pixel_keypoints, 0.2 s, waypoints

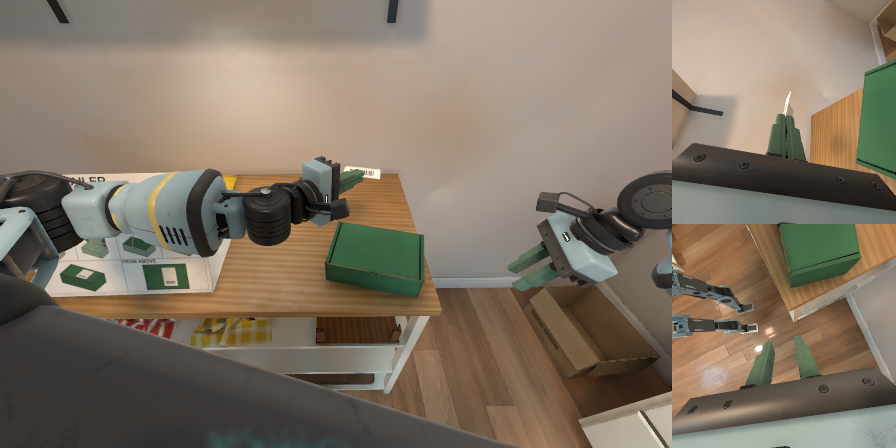R 336 94 477, -36 61 71, 23 -68 70, 29. L 41 -96 526, 70 -40 59, -4 81 59, 0. Base. Head 15 44. Camera 593, 0 -72 -70

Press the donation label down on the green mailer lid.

R713492569657563559652535555 L486493536528465526529456533 B500500500
